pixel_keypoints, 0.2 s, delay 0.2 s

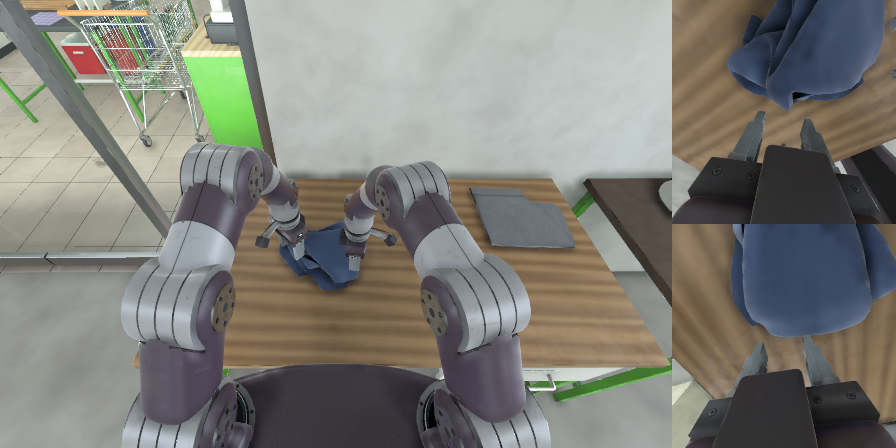R 57 99 879, 0 62 78, 16 -77 61, 52. L -124 67 853, -1 62 79, 71 56 -43, 52. Base. Head 0 52. Camera 1039, 0 -62 -79

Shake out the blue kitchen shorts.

R520514510518567509517536509 L455508544467557538452533540 B500500500
